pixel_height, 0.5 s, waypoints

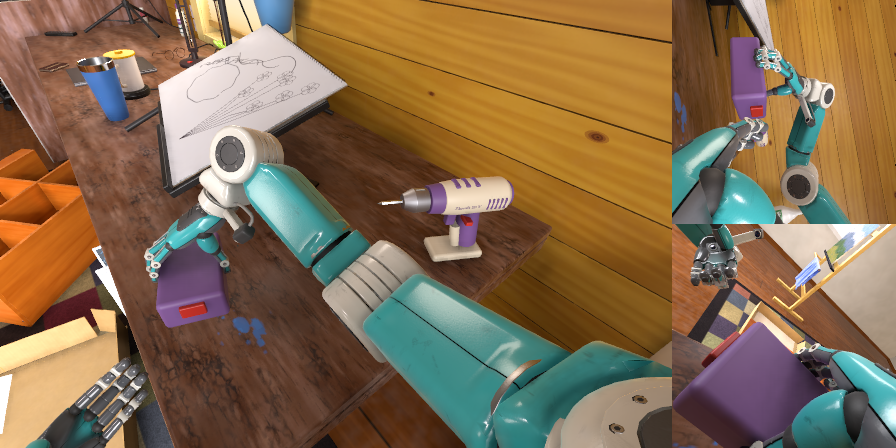R -169 323 276, -1 99 -12, -97 -4 -23, 63, tips 8 -1 82, 15 78 76, 3 79 76, -7 81 73, -19 77 61. L -213 307 104, 65 -76 -3, -27 -19 -94, 63, tips 10 25 70, 14 -88 70, 3 -88 71, -8 -88 68, -21 -83 55. Head -38 41. Camera 457, 0 66 75, 100 0 0

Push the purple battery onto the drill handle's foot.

R194251183496503509491t501536496i498478505m500489502r500496502l500501499 L103390150470522484500t499500500i500500500m500500500r500501501l500500500
